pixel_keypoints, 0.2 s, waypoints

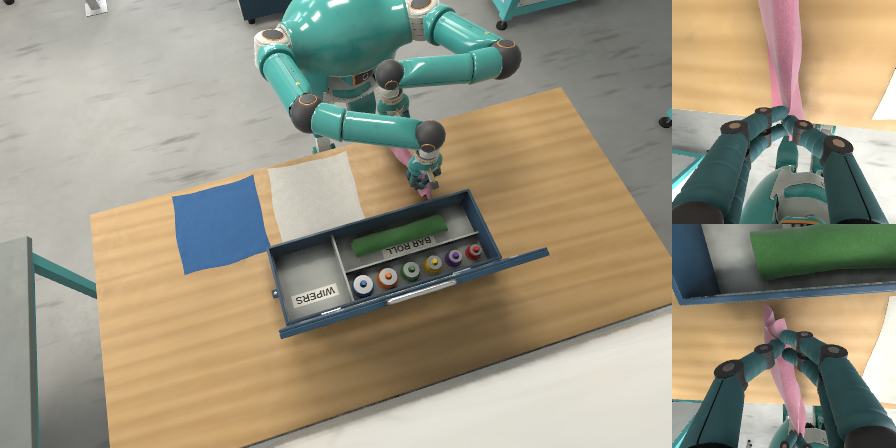R 243 -119 1206, 11 36 93, -96 29 0, 0, tips 0 -8 146, 12 4 147, -12 5 147. L 179 -292 1281, 19 35 92, -94 32 8, 0, tips 0 7 146, 12 -4 148, -12 -4 147. Base. Camera 1180, -2 -39 -92

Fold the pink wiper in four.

R579411511582439509576442510t500516493i500488495m500489495 L547325510550362509556357508t500486493i500513494m500511495
